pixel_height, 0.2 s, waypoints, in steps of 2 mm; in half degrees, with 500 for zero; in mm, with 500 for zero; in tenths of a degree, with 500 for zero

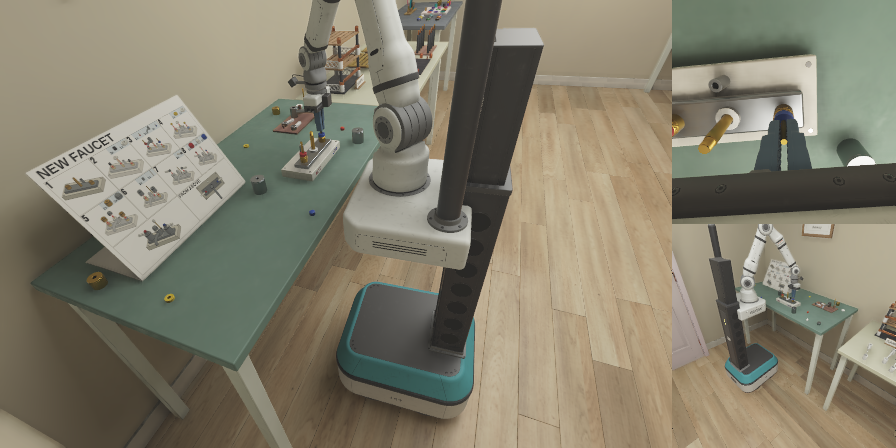R -94 499 1122, 0 100 1, 39 0 92, 6. Base. Camera 1457, -5 64 76, 100 8 0

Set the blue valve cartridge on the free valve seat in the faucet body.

R319126479500501500513 B500500500
